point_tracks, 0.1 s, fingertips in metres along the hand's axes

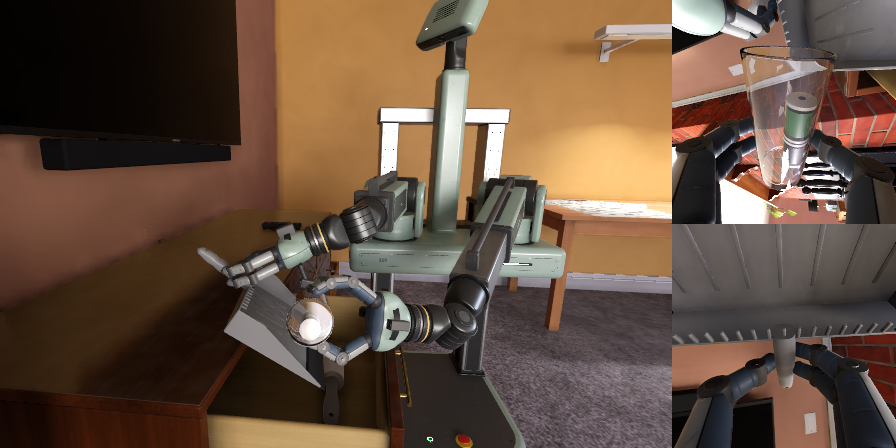R -187 88 641, -93 36 -3, 10 19 -98, 14, tips 0 -15 144, 12 16 146, -12 16 145. L -29 133 507, -93 -16 -34, -12 98 -13, 54, tips 0 35 145, 12 -36 146, -12 -35 146. Camera 336, 2 -98 -20
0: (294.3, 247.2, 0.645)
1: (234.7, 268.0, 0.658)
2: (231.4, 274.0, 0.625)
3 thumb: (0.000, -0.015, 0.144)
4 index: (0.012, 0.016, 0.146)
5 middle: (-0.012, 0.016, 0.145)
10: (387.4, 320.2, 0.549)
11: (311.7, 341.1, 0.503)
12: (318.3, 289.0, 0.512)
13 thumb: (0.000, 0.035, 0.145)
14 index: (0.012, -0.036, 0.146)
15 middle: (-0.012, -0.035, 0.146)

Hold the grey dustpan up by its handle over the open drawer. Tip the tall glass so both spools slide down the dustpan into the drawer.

0: (294.3, 247.0, 0.645)
1: (234.1, 269.0, 0.651)
2: (232.1, 272.6, 0.631)
3 thumb: (0.000, 0.008, 0.131)
4 index: (0.012, -0.004, 0.137)
5 middle: (-0.012, -0.003, 0.138)
10: (388.1, 324.6, 0.545)
11: (312.7, 336.4, 0.499)
12: (317.8, 294.4, 0.517)
13 thumb: (0.000, 0.007, 0.136)
14 index: (0.012, -0.013, 0.141)
15 middle: (-0.012, -0.013, 0.141)
